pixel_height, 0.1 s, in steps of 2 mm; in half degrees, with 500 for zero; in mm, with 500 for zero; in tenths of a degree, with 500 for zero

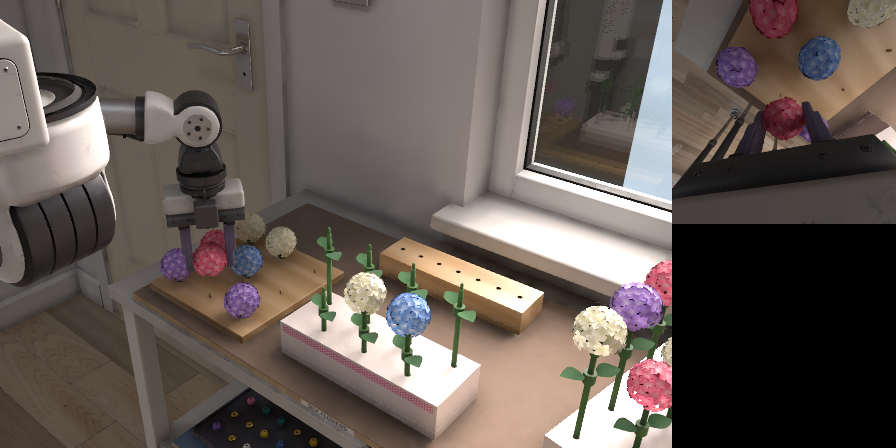R -191 559 905, 0 100 0, 97 0 23, 49. Base. Camera 1408, 0 48 88, 100 0 0

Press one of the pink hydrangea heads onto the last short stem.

R220240445500500500495
